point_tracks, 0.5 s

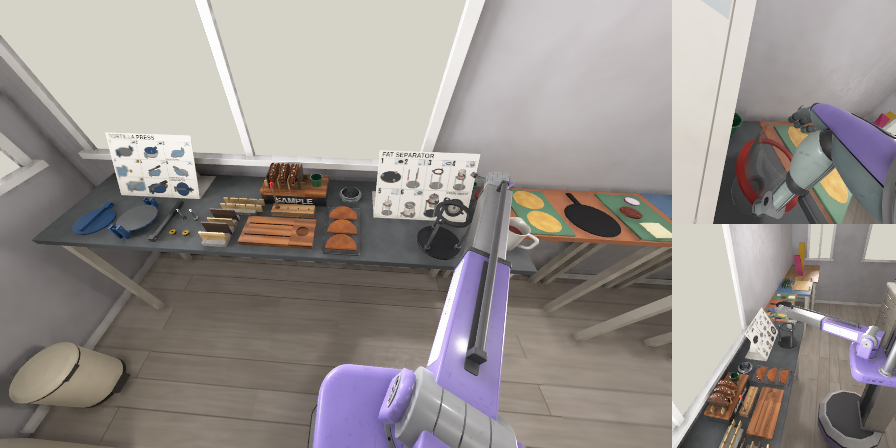R 705 -153 1036, 19 42 89, 75 -64 14, 93, tips 15 -19 119, 21 112 113, 4 114 117, -12 113 115, -29 108 93. Base. Head 5 48. Camera 780, 0 -67 -74
0: (501.8, 173.2, 0.929)
1: (481.4, 197.1, 1.028)
2: (497.7, 181.7, 1.044)
3: (0.015, -0.019, 0.119)
4: (0.021, 0.112, 0.113)
5: (0.004, 0.114, 0.117)
6: (-0.012, 0.113, 0.115)
7: (-0.029, 0.108, 0.093)
base: (0.000, 0.000, 0.000)
head: (0.087, 0.838)

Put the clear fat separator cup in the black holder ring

0: (501.2, 174.3, 0.934)
1: (480.9, 198.0, 1.032)
2: (497.1, 182.7, 1.048)
3: (0.015, -0.018, 0.118)
4: (0.021, 0.112, 0.114)
5: (0.004, 0.112, 0.118)
7: (-0.029, 0.109, 0.094)
